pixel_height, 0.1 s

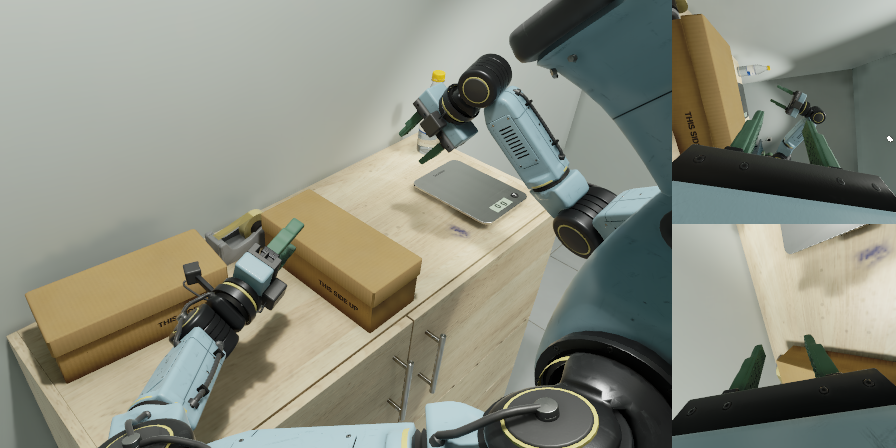R 168 563 987, -41 81 41, 59 58 -57, 55. L -56 573 704, 50 -14 85, 22 -93 -28, 55. Camera 782, 1 61 79, 100 -2 0

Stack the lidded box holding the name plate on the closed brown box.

R415143219 L300250180487512493500
